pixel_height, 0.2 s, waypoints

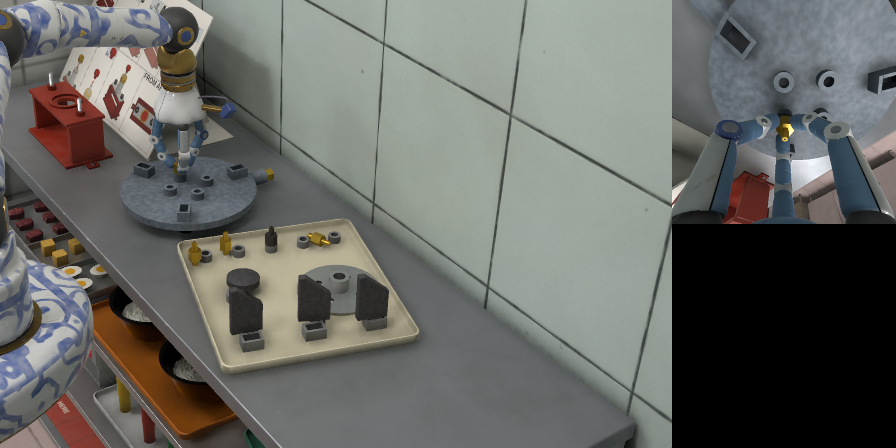R -238 968 1751, 0 100 0, -70 0 -71, 17, tips 0 -14 146, 12 10 147, -17 8 147. Base. Camera 1040, 2 53 85, 100 -4 0

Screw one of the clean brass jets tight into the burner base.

R181160075500492500502t500498500i502500499m500499499 B500500500
